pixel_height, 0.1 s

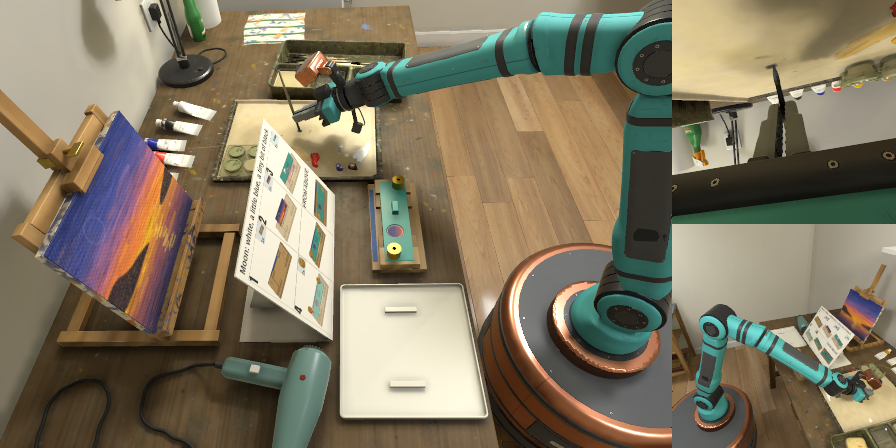R -123 706 925, -87 47 13, -15 0 -99, 5. Base. Camera 763, -3 78 62, 100 4 0

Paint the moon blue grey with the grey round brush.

R297116057500500500495 B500500500
